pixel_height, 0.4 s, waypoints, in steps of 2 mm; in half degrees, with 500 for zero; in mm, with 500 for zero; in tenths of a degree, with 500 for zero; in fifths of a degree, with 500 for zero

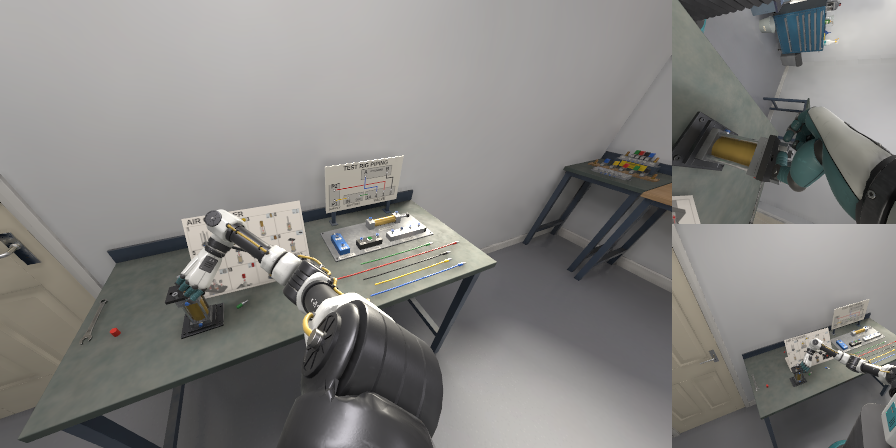R -424 541 421, -70 71 -8, 12 0 -99, 8, tips 18 30 106, 18 63 108, 6 43 74, -10 40 66, -22 39 59. Base. Head -74 35. Camera 1564, 0 57 82, 100 0 0

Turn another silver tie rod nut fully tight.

R190292512500500500492t501512495i503486495m500500499r500500499l500500499 B500500500 E500500
